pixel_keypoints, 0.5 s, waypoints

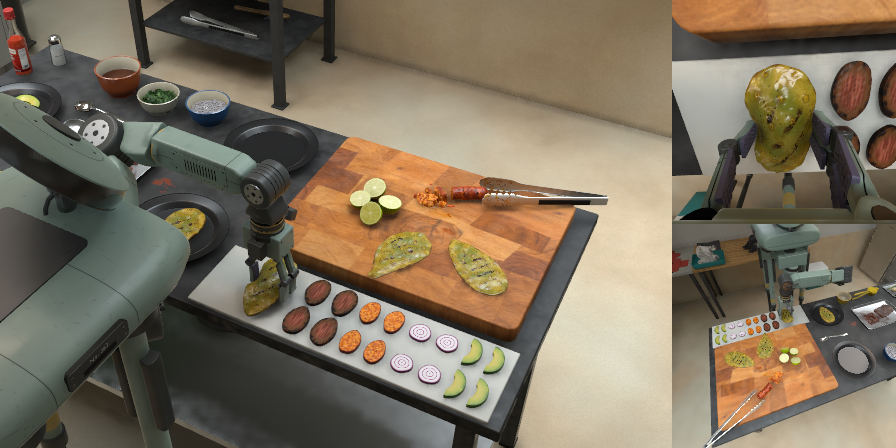R -128 114 1680, -1 75 66, 86 34 -38, 65. Base. Camera 1228, 1 -75 -66

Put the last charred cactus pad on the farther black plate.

R434433494420495494453515495 B500500500
